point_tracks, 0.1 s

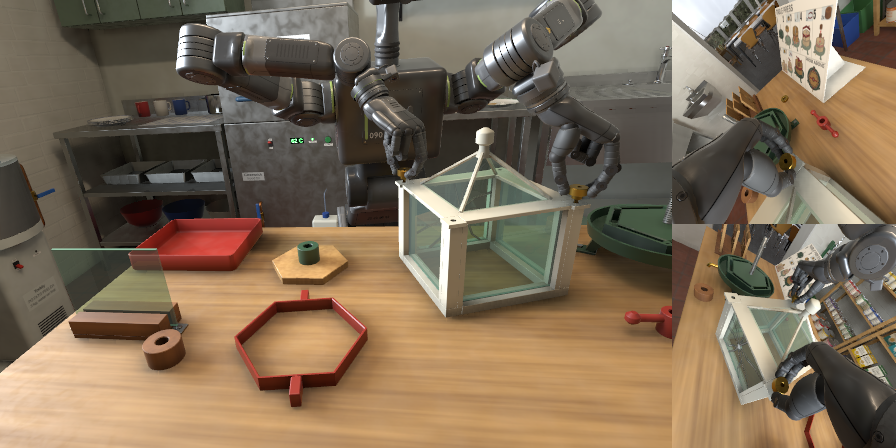R 130 -105 752, 6 92 38, 72 22 -65, 19, tips 16 30 124, 24 64 126, 6 63 125, -10 42 56, -22 42 51. L 370 -56 598, 7 92 39, -97 -3 24, 19, tips 14 -29 124, 24 -63 125, 6 -63 125, -10 -42 56, -22 -42 51. Base. Camera 399, -7 -92 -39
0: (402.9, 103.5, 0.706)
1: (394.5, 167.1, 0.765)
2: (411.4, 169.8, 0.739)
3: (0.016, 0.030, 0.124)
4: (0.024, 0.064, 0.126)
5: (0.006, 0.063, 0.125)
6: (-0.010, 0.042, 0.056)
7: (-0.022, 0.042, 0.051)
10: (592.5, 104.7, 0.551)
11: (563.4, 186.0, 0.603)
12: (592.0, 186.3, 0.594)
13: (0.014, -0.029, 0.124)
14: (0.024, -0.063, 0.125)
15: (0.006, -0.063, 0.125)
16: (-0.010, -0.042, 0.056)
17: (-0.022, -0.042, 0.051)
base: (0.000, 0.000, 0.000)

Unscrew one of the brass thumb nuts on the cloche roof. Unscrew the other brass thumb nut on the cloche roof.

0: (402.3, 103.4, 0.705)
1: (396.7, 167.7, 0.758)
2: (408.6, 168.6, 0.746)
3: (0.017, 0.045, 0.119)
4: (0.023, 0.056, 0.123)
5: (0.006, 0.055, 0.122)
7: (-0.021, 0.042, 0.051)
10: (591.2, 105.0, 0.551)
11: (568.6, 187.1, 0.598)
12: (584.1, 185.7, 0.599)
13: (0.017, -0.043, 0.120)
14: (0.023, -0.056, 0.123)
15: (0.006, -0.056, 0.122)
16: (-0.011, -0.042, 0.056)
